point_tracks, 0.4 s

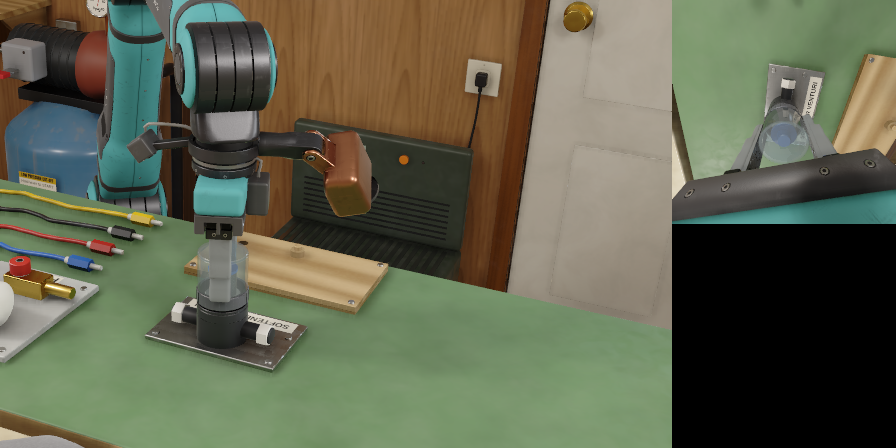R -117 53 1025, -6 90 43, 0 -43 90, 51. Camera 566, 6 -91 -42
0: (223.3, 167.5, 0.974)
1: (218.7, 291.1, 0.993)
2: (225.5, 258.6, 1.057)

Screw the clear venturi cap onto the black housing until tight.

0: (222.5, 167.9, 0.974)
1: (203.7, 286.7, 1.000)
2: (237.9, 264.0, 1.049)
